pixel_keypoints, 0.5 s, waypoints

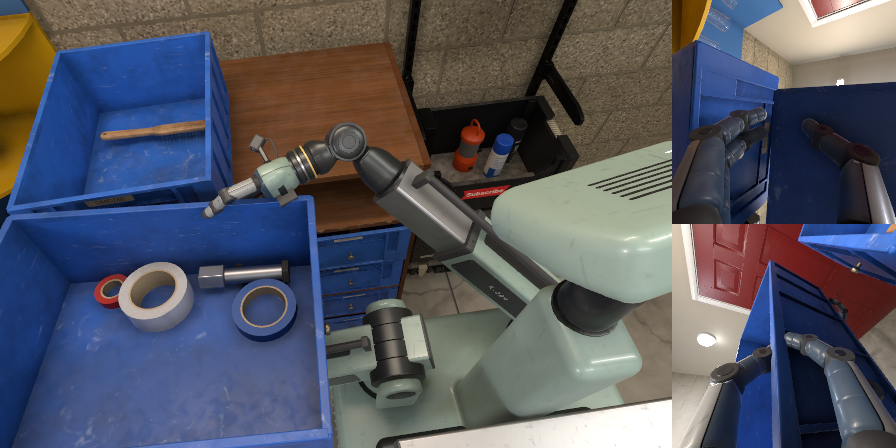R -199 -18 686, -88 48 -4, 3 15 99, 16, tips 0 -9 145, 12 8 146, -12 41 145. L -460 151 813, -45 -82 -35, 6 36 -93, 38, tips 0 28 146, 12 -27 146, -12 -27 146. Camera 2017, -4 -55 -84

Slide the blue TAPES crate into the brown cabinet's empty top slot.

R431417467364473476368477456t500521486i500482491m500470495 L297680492250626488266600495t500501500i500500500m500500500
